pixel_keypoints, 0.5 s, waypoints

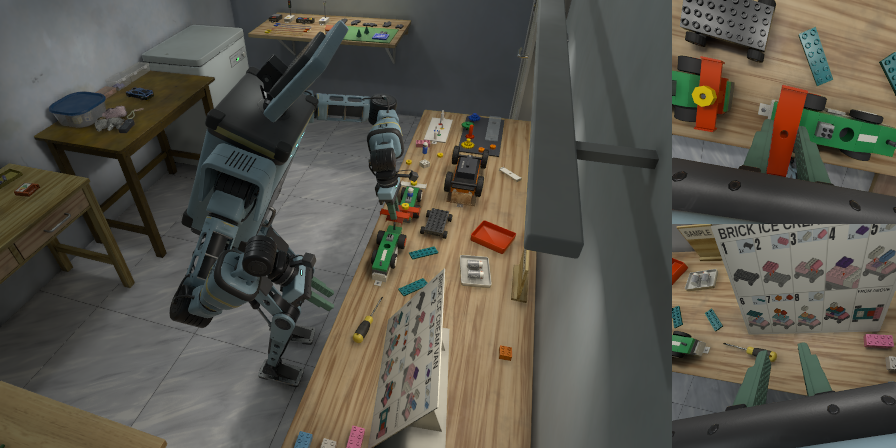R -19 182 1142, 72 53 44, 0 64 -77, 32. L 198 -37 1594, 24 79 57, -33 62 -71, 25. Base. Camera 1127, -4 -76 -64

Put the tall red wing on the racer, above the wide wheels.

L551441503557489505559480501 B500500500
